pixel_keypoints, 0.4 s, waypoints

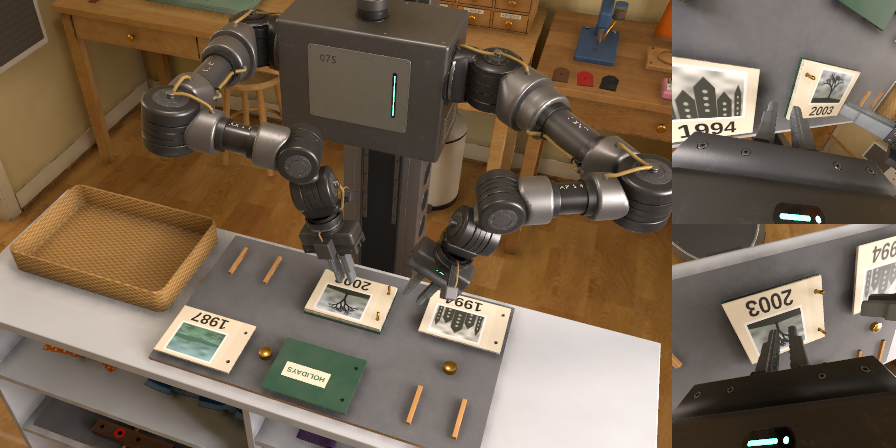R 18 100 1364, 28 79 55, 89 0 -45, 14. L 151 132 1326, -40 58 71, -85 -53 -4, 19. Base. Camera 1053, -1 -75 -66

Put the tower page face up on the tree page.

R540521496561593486576589483 L686573480640614481657632481 B500500500
